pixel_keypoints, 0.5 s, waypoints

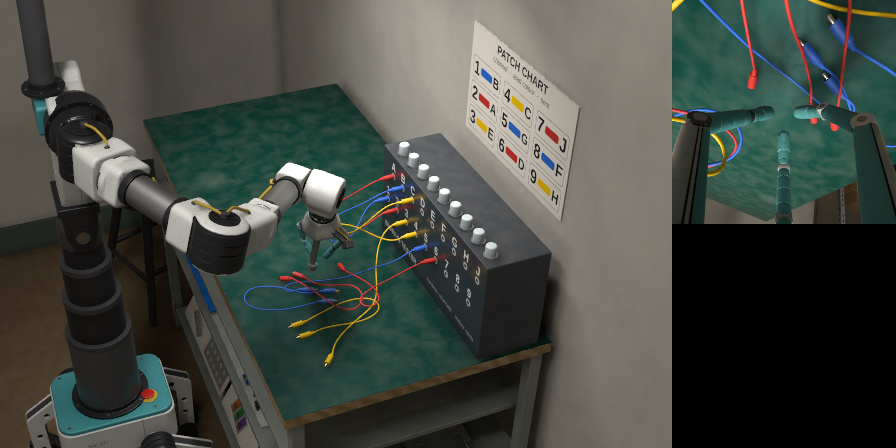R -43 77 2310, -7 49 87, -96 19 -19, 28, tips 0 -20 199, 17 10 199, -18 10 200. Base. Camera 1489, 0 -81 -59

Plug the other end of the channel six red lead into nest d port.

R508512514514545514493554513t500500500i499500500m500500500 B500500500
